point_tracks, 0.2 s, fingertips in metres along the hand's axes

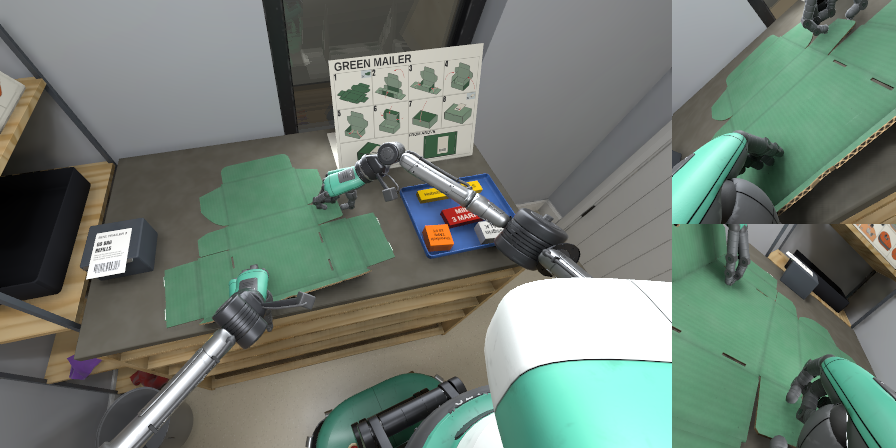R -9 -39 823, -18 56 81, -97 1 -23, 21, tips 16 21 107, 17 71 108, 6 44 75, -10 40 66, -21 39 60. L -155 168 679, -1 56 83, 24 80 -54, 96, tips 15 13 123, 21 -106 124, 3 -105 126, -12 -107 122, -28 -103 103. Base. Camera 679, 1 -55 -84
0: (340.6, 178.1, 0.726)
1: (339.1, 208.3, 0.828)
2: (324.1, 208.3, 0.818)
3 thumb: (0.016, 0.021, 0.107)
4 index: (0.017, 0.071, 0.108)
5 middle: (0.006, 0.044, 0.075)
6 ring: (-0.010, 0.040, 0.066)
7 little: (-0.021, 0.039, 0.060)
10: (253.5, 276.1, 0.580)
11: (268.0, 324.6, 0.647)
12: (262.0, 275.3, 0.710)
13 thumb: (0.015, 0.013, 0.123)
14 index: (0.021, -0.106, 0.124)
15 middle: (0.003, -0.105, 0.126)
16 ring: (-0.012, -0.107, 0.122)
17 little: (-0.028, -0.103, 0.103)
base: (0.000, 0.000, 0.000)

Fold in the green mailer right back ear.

0: (339.6, 175.4, 0.716)
1: (333.2, 206.6, 0.815)
2: (323.8, 206.3, 0.808)
3 thumb: (0.018, 0.028, 0.105)
6 ring: (-0.010, 0.040, 0.067)
7 little: (-0.022, 0.039, 0.059)
10: (254.0, 276.7, 0.587)
11: (268.6, 326.2, 0.651)
12: (263.2, 277.6, 0.717)
13 thumb: (0.015, 0.012, 0.122)
14 index: (0.022, -0.106, 0.124)
15 middle: (0.005, -0.102, 0.127)
17 little: (-0.028, -0.104, 0.102)
